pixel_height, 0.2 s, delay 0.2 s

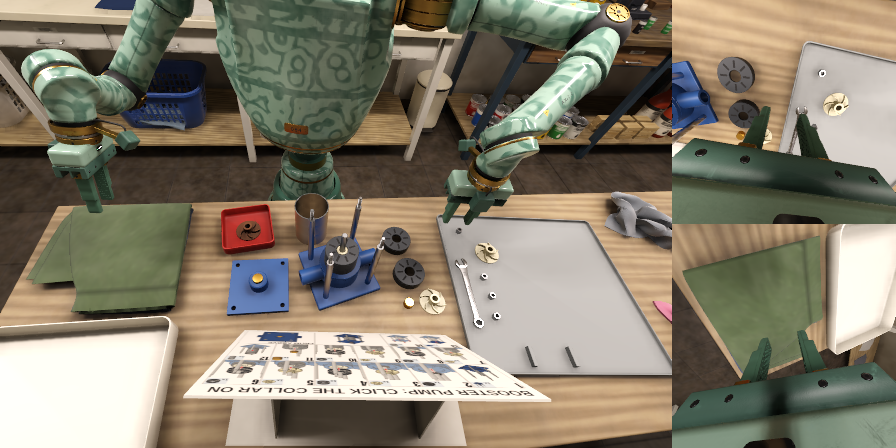R -413 489 387, -7 94 -33, 11 -33 -94, 38. L 310 522 413, -1 100 1, 100 1 -3, 38. Base. Camera 660, 6 81 59, 100 -8 0

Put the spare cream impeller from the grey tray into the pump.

R100199172 L487232094500508499500
